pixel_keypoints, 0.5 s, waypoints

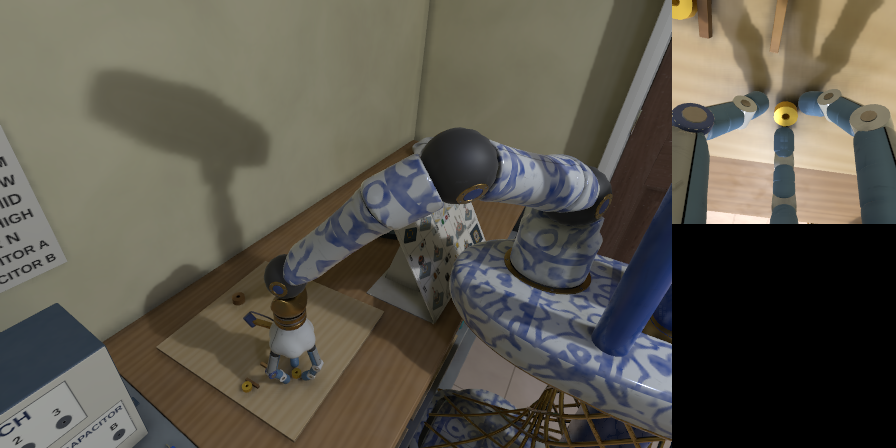R -83 301 757, 0 85 53, 77 -34 54, 28, tips 0 -22 147, 19 11 147, -19 11 146. Base. Camera 681, 0 -85 -53

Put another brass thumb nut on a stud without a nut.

R455657501451726505466710497t500506500i495497500m504498500 B500500500
